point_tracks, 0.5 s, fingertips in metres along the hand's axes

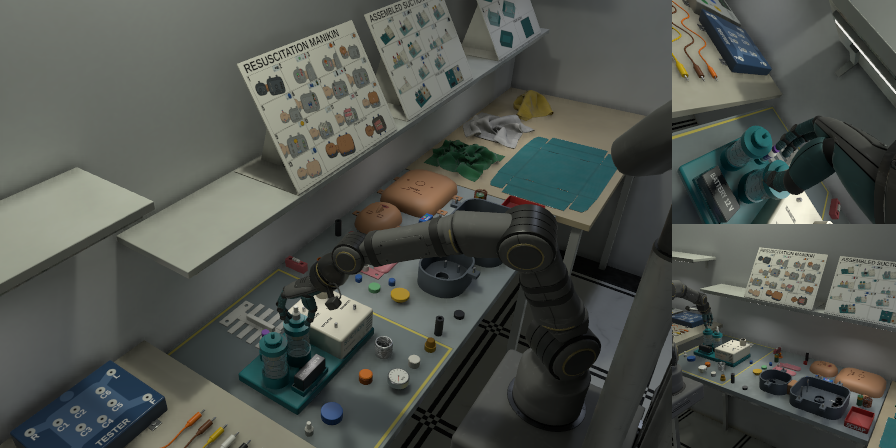R -79 195 1216, -3 83 55, -95 -20 25, 29, tips 12 19 104, 20 61 105, 5 60 105. Base. Camera 1018, 0 -84 -55
0: (296.1, 272.2, 1.150)
1: (307.8, 321.2, 1.210)
2: (285.6, 315.4, 1.222)
3 thumb: (0.012, 0.019, 0.104)
4 index: (0.020, 0.061, 0.105)
5 middle: (0.005, 0.060, 0.105)
base: (0.000, 0.000, 0.000)

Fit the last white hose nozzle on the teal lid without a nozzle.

0: (304.7, 348.3, 1.114)
1: (317.9, 394.2, 1.175)
2: (294.4, 388.8, 1.186)
